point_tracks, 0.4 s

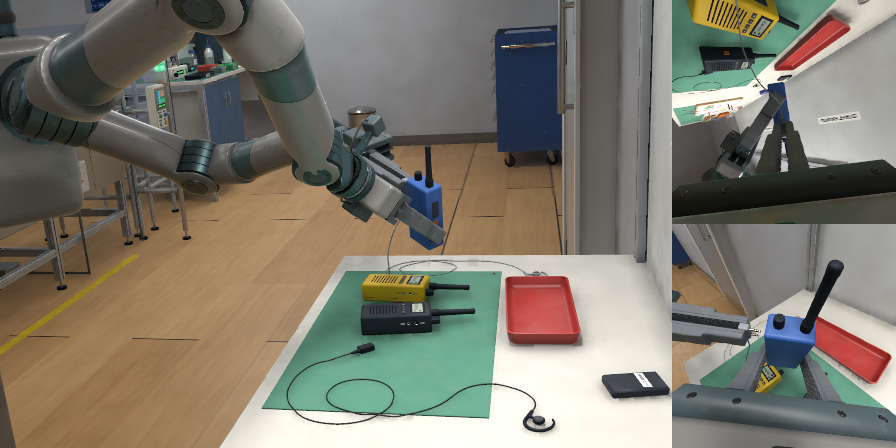R 143 4 1303, 65 39 65, 51 40 -76, 55. L 110 -66 1331, 52 40 -75, 85 -35 40, 9. Camera 1336, -8 -96 -27
0: (377.5, 194.8, 1.225)
1: (410.0, 216.1, 1.332)
2: (437.6, 234.8, 1.275)
10: (362.3, 158.1, 1.421)
11: (408.9, 180.2, 1.336)
12: (394.6, 185.9, 1.325)

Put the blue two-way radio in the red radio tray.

0: (377.4, 194.6, 1.225)
1: (411.8, 217.1, 1.328)
2: (435.7, 233.2, 1.279)
10: (363.8, 160.9, 1.412)
11: (409.2, 183.3, 1.326)
12: (399.3, 187.3, 1.318)
